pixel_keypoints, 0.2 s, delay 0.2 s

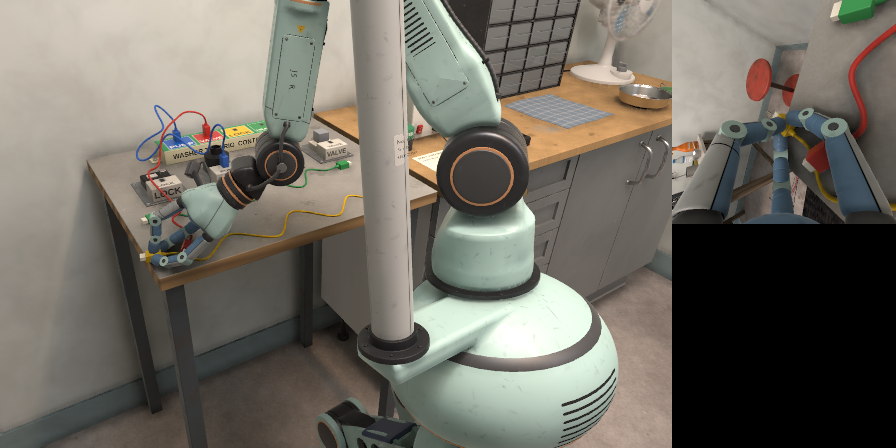R -288 43 873, -79 59 15, 57 64 52, 8, tips 0 -6 142, 14 3 146, -15 4 146. Base. Camera 1317, 3 -86 -52

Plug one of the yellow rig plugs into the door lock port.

R377465495314522496324534492t500505497i480494489m520494489 B500500500
